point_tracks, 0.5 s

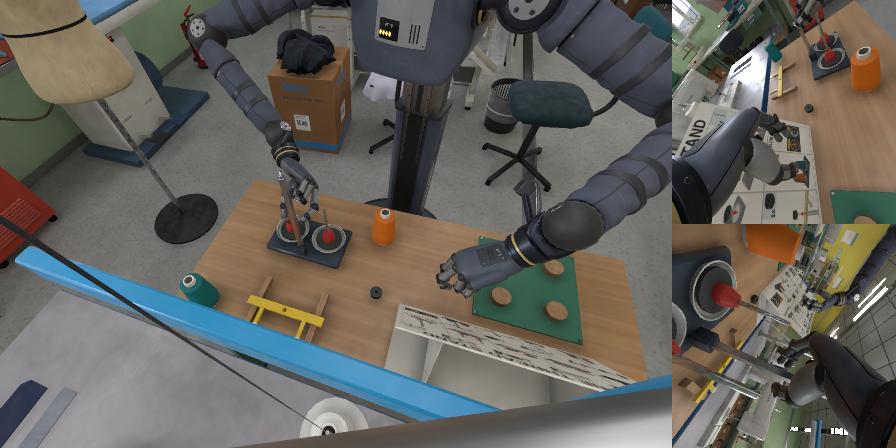R -101 -20 749, -29 93 -24, 94 23 -23, 29, tips 15 25 124, 23 69 125, 6 69 125, -10 40 63, -21 39 57. L 254 113 627, 7 59 80, 100 -7 -3, 41, tips 15 -19 125, 24 -75 126, 6 -75 125, -10 -40 66, -21 -39 60. Base. Camera 758, -6 -59 -80
0: (308.2, 170.2, 0.778)
1: (283.4, 212.2, 0.755)
2: (302.3, 216.9, 0.743)
3: (0.015, 0.025, 0.124)
4: (0.023, 0.069, 0.125)
5: (0.006, 0.069, 0.125)
6: (-0.010, 0.040, 0.063)
7: (-0.021, 0.039, 0.057)
10: (479.6, 247.6, 0.531)
11: (476.8, 278.4, 0.626)
12: (446.0, 280.3, 0.628)
13: (0.015, -0.019, 0.125)
14: (0.024, -0.075, 0.126)
15: (0.006, -0.075, 0.125)
16: (-0.010, -0.040, 0.066)
17: (-0.021, -0.039, 0.060)
base: (0.000, 0.000, 0.000)

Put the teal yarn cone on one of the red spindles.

0: (312.4, 159.0, 0.786)
1: (288.1, 200.2, 0.763)
2: (306.8, 204.7, 0.751)
4: (0.024, 0.069, 0.125)
6: (-0.010, 0.040, 0.065)
7: (-0.021, 0.039, 0.060)
10: (479.6, 247.6, 0.531)
11: (476.8, 278.5, 0.626)
12: (446.0, 280.3, 0.628)
13: (0.015, -0.018, 0.125)
15: (0.006, -0.076, 0.126)
